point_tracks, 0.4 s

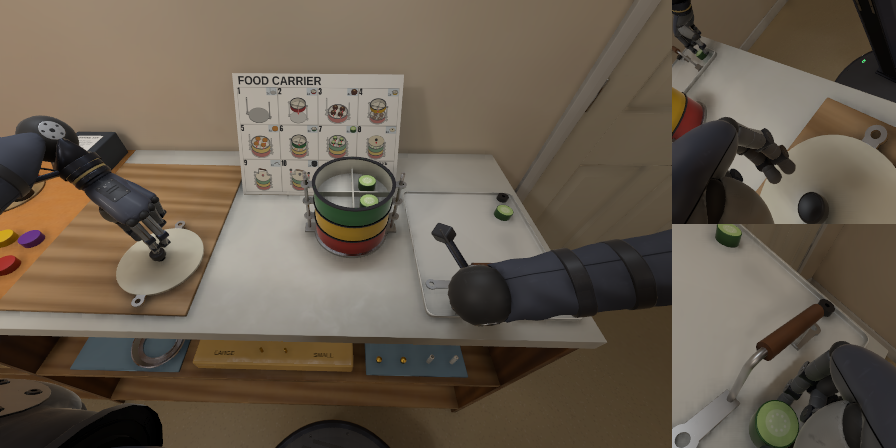R 258 150 539, -7 52 85, 95 -24 22, 21, tips 15 20 124, 16 69 125, 6 44 72, -10 40 64, -21 39 57. L -382 33 563, 0 67 74, -91 -30 28, 43, tips 15 -18 124, 24 -76 125, 6 -76 125, -10 -40 66, -21 -39 60. Base. Head 12 48. Camera 1383, 0 -67 -74
0: (504.4, 279.4, 0.436)
1: (459.2, 303.8, 0.534)
2: (476.9, 297.4, 0.543)
3: (0.015, 0.020, 0.124)
4: (0.016, 0.069, 0.125)
5: (0.006, 0.044, 0.072)
6: (-0.010, 0.040, 0.064)
7: (-0.021, 0.039, 0.057)
10: (110.7, 195.3, 0.474)
11: (135.1, 234.6, 0.572)
12: (157.8, 244.5, 0.554)
13: (0.015, -0.018, 0.124)
14: (0.024, -0.076, 0.125)
15: (0.006, -0.076, 0.125)
16: (-0.010, -0.040, 0.066)
17: (-0.021, -0.039, 0.060)
base: (0.000, 0.000, 0.000)
head: (0.210, 0.836)

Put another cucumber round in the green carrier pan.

0: (517.9, 260.3, 0.402)
1: (470.3, 289.4, 0.501)
2: (481.4, 284.7, 0.508)
3: (0.016, 0.035, 0.122)
4: (0.017, 0.054, 0.122)
5: (0.006, 0.044, 0.067)
6: (-0.010, 0.040, 0.060)
7: (-0.021, 0.039, 0.054)
10: (110.7, 195.3, 0.474)
11: (135.0, 234.6, 0.571)
12: (157.8, 244.5, 0.554)
13: (0.015, -0.017, 0.124)
15: (0.006, -0.077, 0.125)
17: (-0.021, -0.039, 0.059)
